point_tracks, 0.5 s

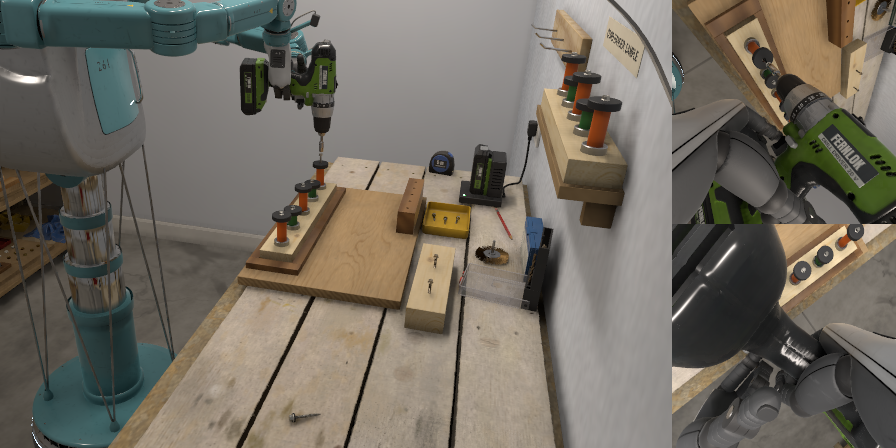R -124 -329 1470, 1 29 96, -9 95 -29, 0, tips 21 57 110, 21 45 88, 5 37 79. L -87 -339 1440, 6 19 -98, 2 -98 -19, 70, tips 15 12 123, 16 -101 125, 6 -43 74. Base. Camera 648, 3 -90 -44
0: (279.9, 63.0, 1.356)
1: (285.0, 85.9, 1.473)
2: (284.0, 93.1, 1.468)
3: (0.021, 0.057, 0.110)
4: (0.021, 0.045, 0.088)
5: (0.005, 0.037, 0.079)
10: (298.9, 84.3, 1.558)
11: (299.1, 63.4, 1.432)
12: (298.8, 101.5, 1.449)
13: (0.015, 0.012, 0.123)
14: (0.016, -0.101, 0.125)
15: (0.006, -0.043, 0.074)
base: (0.000, 0.000, 0.000)

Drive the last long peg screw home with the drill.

0: (279.1, 61.9, 1.355)
1: (284.5, 86.1, 1.472)
2: (283.6, 93.2, 1.466)
3: (0.029, 0.086, 0.085)
4: (0.020, 0.035, 0.078)
5: (0.006, 0.035, 0.069)
10: (298.3, 84.2, 1.558)
11: (298.5, 62.7, 1.431)
12: (298.2, 102.0, 1.449)
13: (0.016, 0.012, 0.123)
14: (0.016, -0.107, 0.123)
15: (0.007, -0.043, 0.074)
